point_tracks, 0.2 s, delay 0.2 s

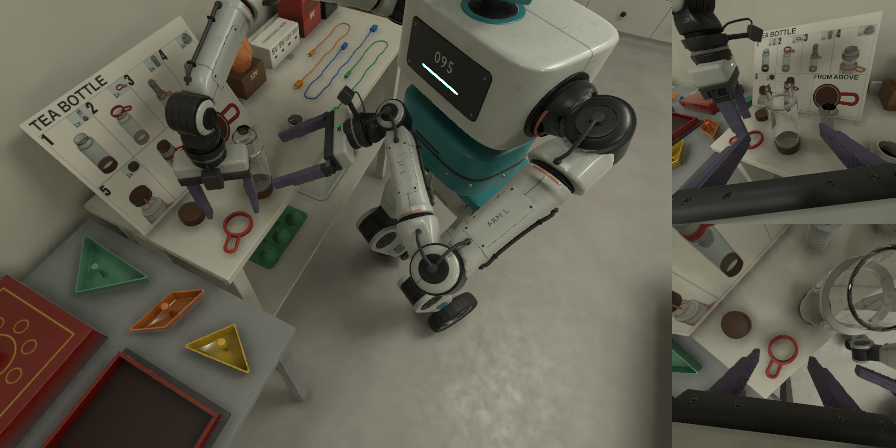R -224 -33 801, 2 54 84, 99 -14 7, 88. L -119 -144 818, -90 22 38, 2 -84 54, 128. Base. Camera 718, -1 -54 -84
0: (215.6, 171.3, 0.700)
1: (206.1, 211.2, 0.797)
2: (256.5, 204.6, 0.804)
10: (329.5, 140.7, 0.772)
11: (284.4, 133.8, 0.858)
12: (277.5, 183.7, 0.778)
base: (0.000, 0.000, 0.000)

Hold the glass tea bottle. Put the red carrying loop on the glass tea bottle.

0: (220.2, 182.3, 0.728)
1: (210.2, 219.6, 0.825)
2: (259.0, 213.2, 0.833)
10: (309.3, 146.9, 0.791)
11: (266.6, 143.0, 0.871)
12: (259.4, 184.9, 0.802)
